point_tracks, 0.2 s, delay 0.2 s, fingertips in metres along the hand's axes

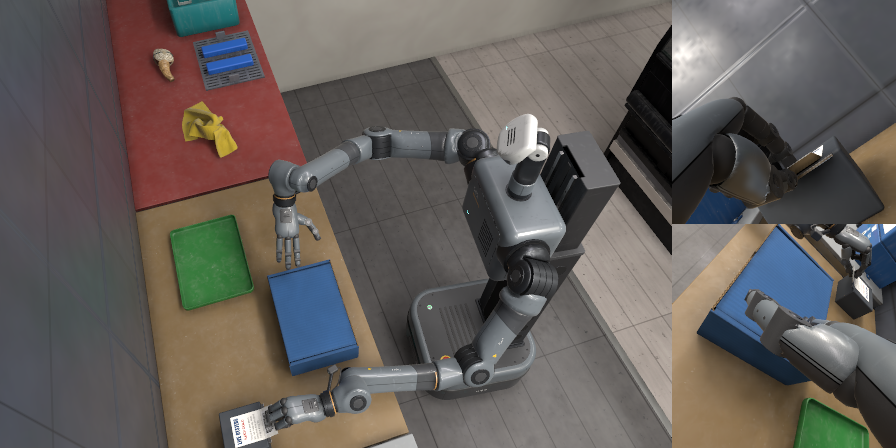R -139 39 1637, -13 42 90, 11 91 -41, 50, tips 94 75 65, 33 142 98, 6 143 111, -19 117 116. L -161 497 1400, -72 55 43, 63 26 73, 0, tips 17 -43 123, 24 -57 124, 6 -57 124, -13 -40 62. Base. Camera 2343, -2 -56 -83
0: (290.8, 219.2, 1.529)
1: (287.6, 225.5, 1.652)
2: (289.3, 247.1, 1.623)
3 thumb: (0.094, 0.075, 0.065)
4 index: (0.033, 0.142, 0.098)
5 middle: (0.006, 0.143, 0.111)
6 ring: (-0.019, 0.117, 0.116)
10: (304.5, 398.3, 1.349)
11: (274.5, 417.5, 1.408)
12: (268.9, 417.5, 1.393)
13 thumb: (0.017, -0.043, 0.123)
14 index: (0.024, -0.057, 0.124)
15 middle: (0.006, -0.057, 0.124)
16 ring: (-0.013, -0.040, 0.062)
base: (0.000, 0.000, 0.000)

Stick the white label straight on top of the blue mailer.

0: (291.0, 219.1, 1.529)
1: (287.8, 225.3, 1.651)
2: (289.5, 247.1, 1.623)
4 index: (0.033, 0.143, 0.097)
6 ring: (-0.019, 0.117, 0.117)
10: (307.5, 392.6, 1.319)
11: (276.7, 412.5, 1.377)
12: (271.0, 412.3, 1.363)
13 thumb: (0.018, -0.050, 0.120)
14 index: (0.024, -0.051, 0.122)
15 middle: (0.006, -0.051, 0.122)
16 ring: (-0.013, -0.041, 0.058)
